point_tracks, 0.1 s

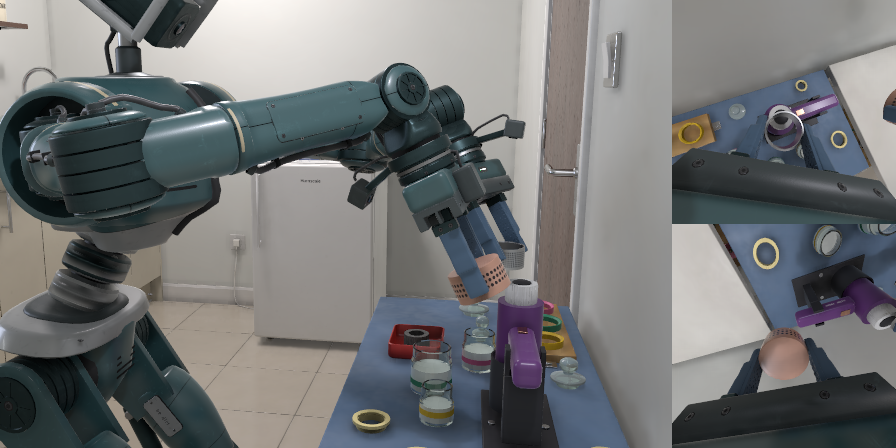R 151 56 770, 44 90 5, 27 -18 95, 56. L 221 34 941, 41 89 -20, -68 15 -72, 46. Base. Camera 435, 0 -98 -20
0: (428.3, 173.9, 0.765)
1: (473.8, 284.9, 0.734)
2: (479.8, 267.2, 0.807)
10: (463.9, 168.3, 0.965)
11: (491.7, 253.6, 0.917)
12: (517.8, 244.7, 0.965)
base: (0.000, 0.000, 0.000)

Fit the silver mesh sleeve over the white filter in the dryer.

0: (428.2, 173.8, 0.765)
1: (474.1, 283.7, 0.739)
2: (479.3, 268.0, 0.802)
10: (478.7, 177.3, 0.957)
11: (508.9, 263.3, 0.909)
12: (533.3, 254.1, 0.955)
